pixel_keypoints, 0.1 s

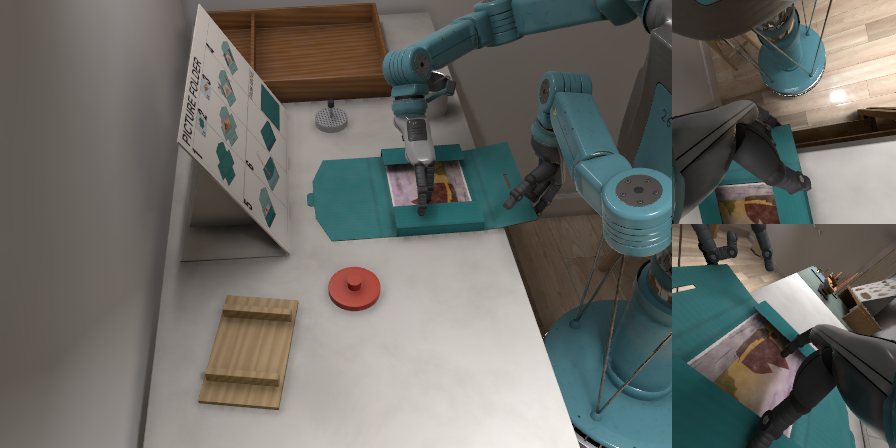R 157 -72 1358, 2 72 69, 9 69 -72, 96, tips 15 -37 106, 20 88 126, 4 130 108. L 329 -27 1275, -57 79 22, -59 -21 -78, 55, tips 15 0 125, 16 -96 125, 6 -44 74. Base. Camera 931, -2 -71 -71

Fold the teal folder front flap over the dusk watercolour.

R586367502576414502587474503t500500500i500498499m500500500 L724381488674459490689471488t500501499i500502500m500500500 B500500500
